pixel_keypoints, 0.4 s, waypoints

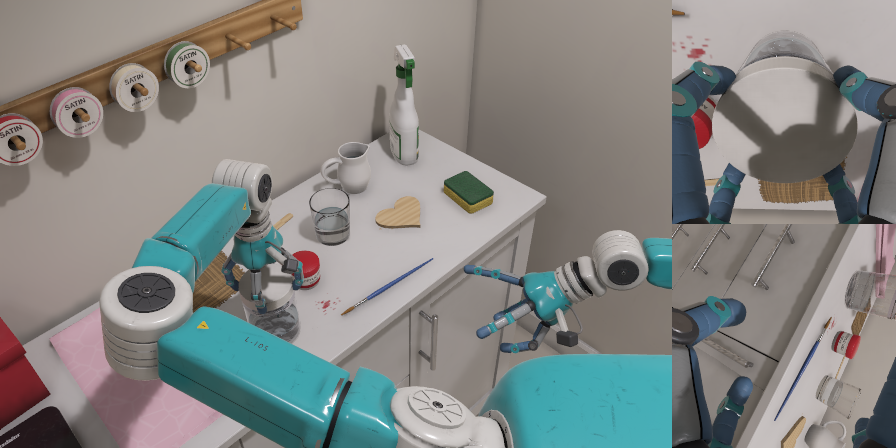R 252 158 1015, -74 49 46, -47 -87 18, 120, tips 0 -41 123, 93 0 111, 0 92 112, -43 0 123. L -116 100 1055, 8 73 67, -5 68 -73, 83, tips 0 49 123, 48 0 123, 0 -48 123, -48 0 123. Camera 895, -8 -74 -67

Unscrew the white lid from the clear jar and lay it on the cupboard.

R721595502677704501632588502t500500500i499500500m500500500r500500500 L418516507427624511433566500t500465491i446501476m503552477r553501477
